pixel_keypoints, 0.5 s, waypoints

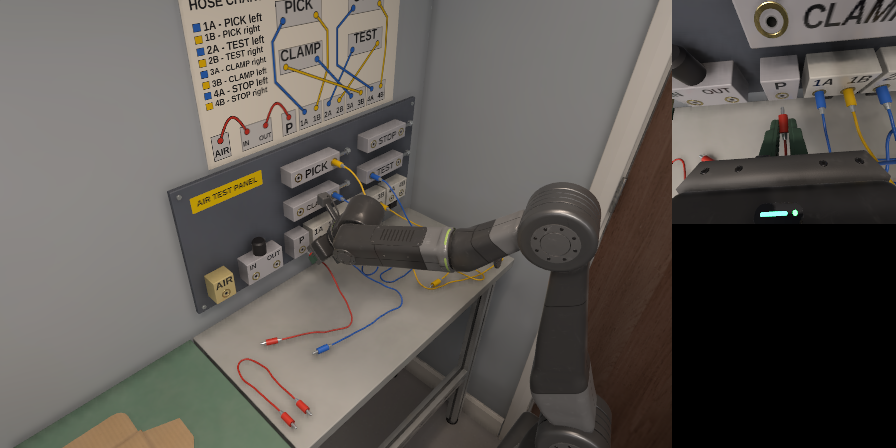R -45 77 1081, -43 39 81, 71 -41 57, 12. Base. Camera 804, 0 -82 -57

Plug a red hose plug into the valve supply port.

R500517505475548508481542501 B500500500
